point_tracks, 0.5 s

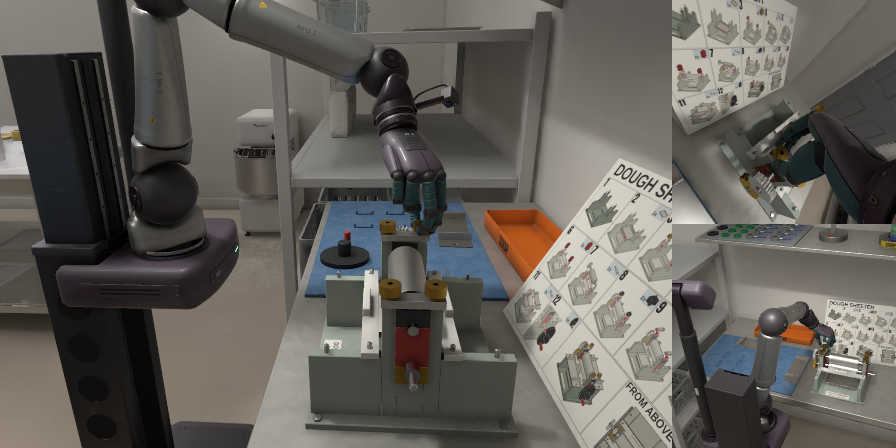R 126 -2 740, 2 94 34, 31 32 -90, 15, tips 14 31 124, 24 61 126, 7 61 125, -10 43 56, -22 42 51. Base. Camera 439, -2 -94 -34
0: (423.9, 140.3, 0.699)
1: (415.1, 217.8, 0.756)
2: (426.2, 225.3, 0.724)
3: (0.014, 0.031, 0.124)
4: (0.024, 0.061, 0.126)
5: (0.007, 0.061, 0.125)
6: (-0.010, 0.043, 0.056)
7: (-0.022, 0.042, 0.051)
base: (0.000, 0.000, 0.000)

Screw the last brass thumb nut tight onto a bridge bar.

0: (424.0, 140.2, 0.699)
1: (422.8, 219.4, 0.748)
2: (418.6, 223.6, 0.731)
3: (0.022, 0.060, 0.112)
4: (0.021, 0.044, 0.119)
5: (0.005, 0.046, 0.118)
6: (-0.011, 0.043, 0.056)
7: (-0.022, 0.041, 0.051)
